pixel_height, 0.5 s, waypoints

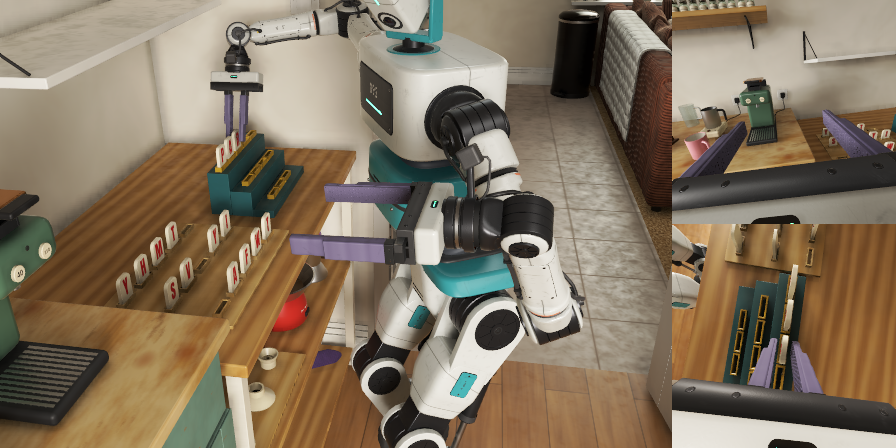R -281 605 1721, -7 93 -35, -98 0 20, 24. L -35 394 803, -95 7 29, 29 -5 96, 128. Base. Camera 760, -1 45 89, 100 3 0

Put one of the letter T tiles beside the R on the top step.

R233125185500500500500 B500500500
